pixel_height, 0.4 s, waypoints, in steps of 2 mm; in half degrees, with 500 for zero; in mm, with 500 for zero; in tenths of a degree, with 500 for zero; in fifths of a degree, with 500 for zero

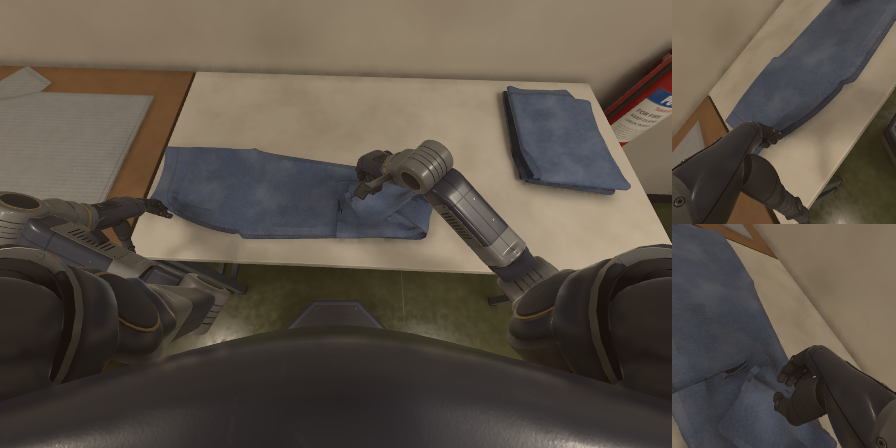R 83 554 351, 0 100 0, -46 0 89, 16, tips 16 35 121, 21 65 124, 4 68 124, -13 72 122, -28 74 109. L -459 580 234, -5 99 -14, -38 -15 -91, 96, tips 15 12 123, 21 -106 124, 4 -106 125, -13 -107 122, -28 -104 102. Base. Head 0 66. Camera 1458, 0 91 41, 100 0 0

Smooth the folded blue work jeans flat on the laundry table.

R364186444500496500517t500487503i500506502m500503501r500500500l500500500 L149231439t500500500i500500500m500501501r500500500l500500500 B500500500
